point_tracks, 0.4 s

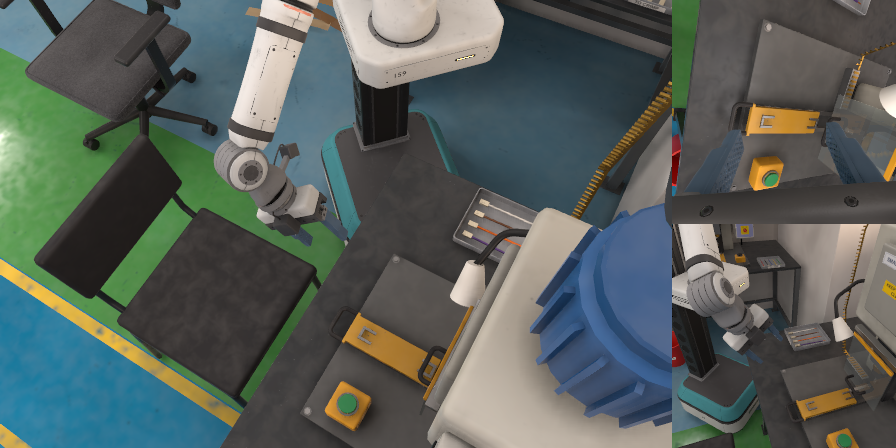R -23 22 1045, 56 51 65, 80 -15 -58, 70. Camera 1219, -8 -44 -90
0: (281.5, 199.3, 0.967)
1: (303.4, 238.1, 1.071)
2: (342.7, 231.5, 1.019)

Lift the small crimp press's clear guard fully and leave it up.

0: (303.7, 240.8, 1.009)
1: (335.8, 277.2, 1.098)
2: (366.6, 274.7, 1.028)
